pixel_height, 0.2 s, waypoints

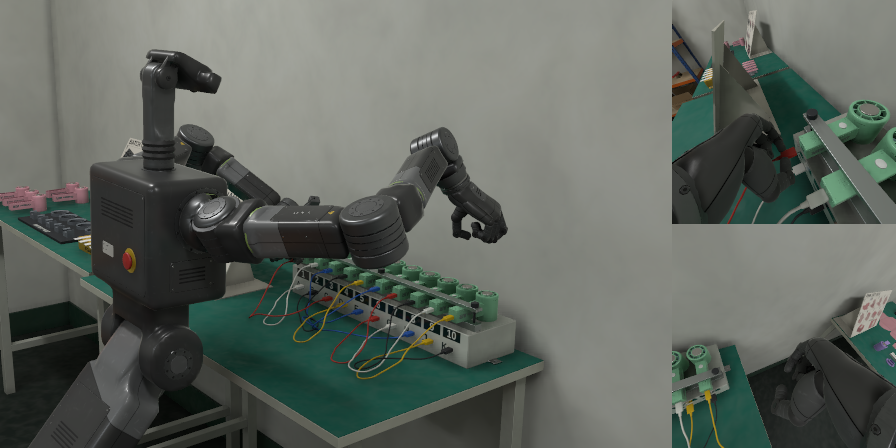R 283 452 1651, -5 96 29, 98 10 -18, 11, tips 17 29 107, 18 66 107, 6 44 74, -10 40 66, -22 39 59. L -105 674 2230, 34 90 27, 59 2 -81, 2, tips 18 -34 106, 19 -57 108, 7 -44 65, -10 -42 58, -21 -41 53. Base. Camera 776, 0 25 97, 100 -1 0

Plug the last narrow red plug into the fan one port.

R475242323t500500500i500500500m500500500r500500500l500500500 L294262101498498506498t501497499i501504498m500500500r500500500l500500500 B500500500
